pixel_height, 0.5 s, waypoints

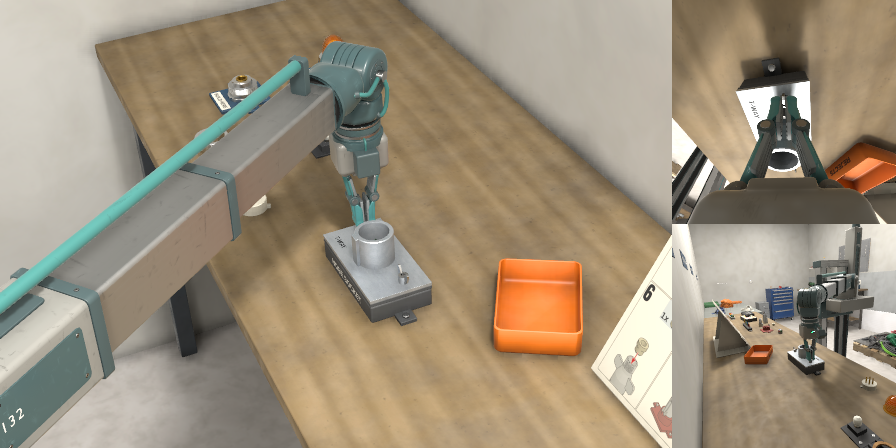R -27 904 1305, 0 100 0, 96 0 27, 2. Base. Camera 971, -4 57 82, 100 7 0

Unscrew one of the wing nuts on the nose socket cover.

R363213067500345500498 B500500500
